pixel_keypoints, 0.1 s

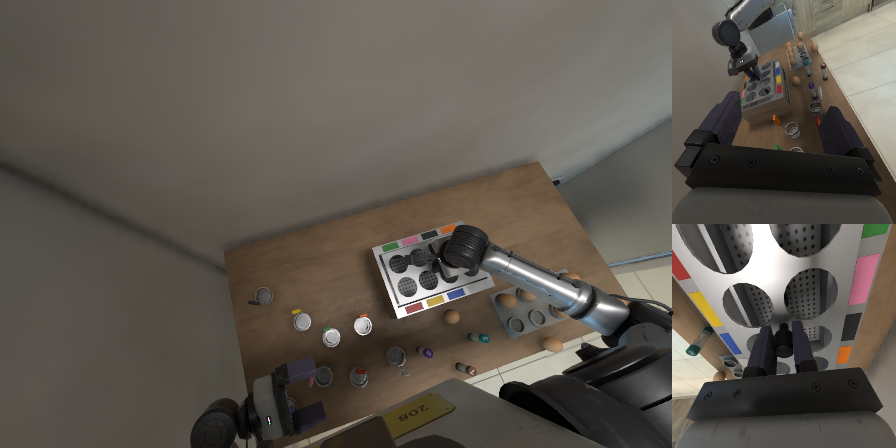R 281 109 742, 0 35 94, -29 -90 33, 21. L -43 318 512, 94 -20 26, 15 96 23, 94. Base. Camera 901, 0 -34 -94

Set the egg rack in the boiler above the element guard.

R618541502601563507599552498 L413782500 B500500500
